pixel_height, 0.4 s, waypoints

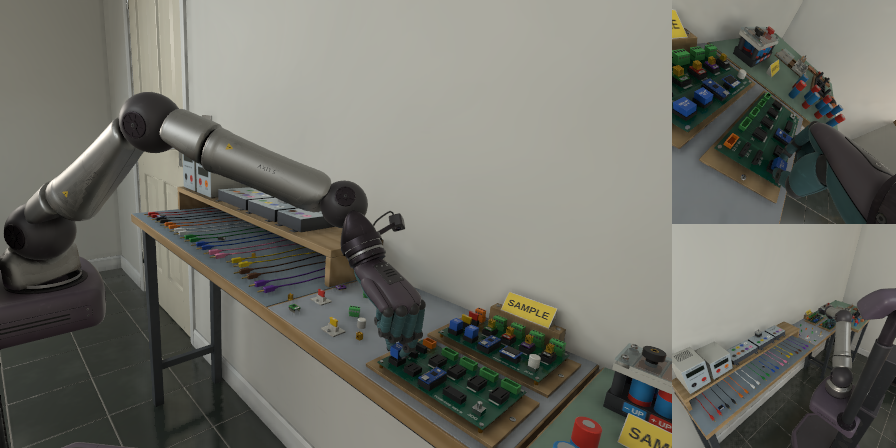R 113 331 564, 4 100 -2, 65 -4 -76, 1, tips 16 36 124, 16 60 125, 7 45 62, -10 43 56, -22 42 51. Base. Camera 375, 1 24 97, 100 -6 0

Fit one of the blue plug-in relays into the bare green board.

R394355026501501501499t503528487i506471486m500500500r500500500l500500500 B500500500
